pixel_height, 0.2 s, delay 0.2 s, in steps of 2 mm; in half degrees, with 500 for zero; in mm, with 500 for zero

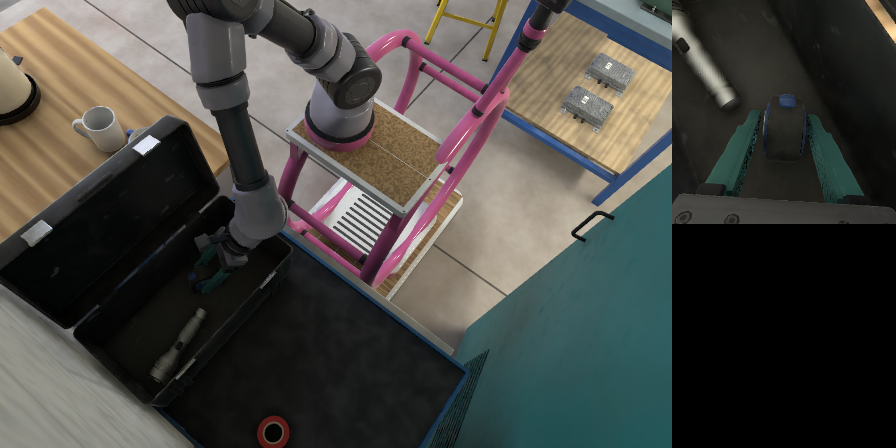R -205 1005 371, -54 81 -22, -37 0 93, 48. Camera 2014, 7 89 45, 100 -8 0

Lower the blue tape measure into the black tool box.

R195259551493496494472
